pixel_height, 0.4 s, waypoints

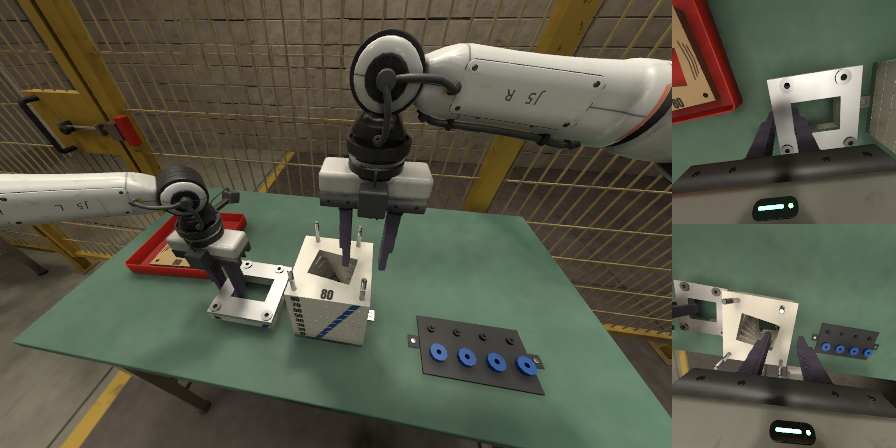R 47 288 244, 0 100 0, 99 0 -14, 48. L -234 442 289, -1 100 0, 99 1 -16, 30. Base. Head 1 41. Camera 473, 0 65 76, 100 0 0

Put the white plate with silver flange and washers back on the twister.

R395253223500475500492 L226270094500500499485 B500500500
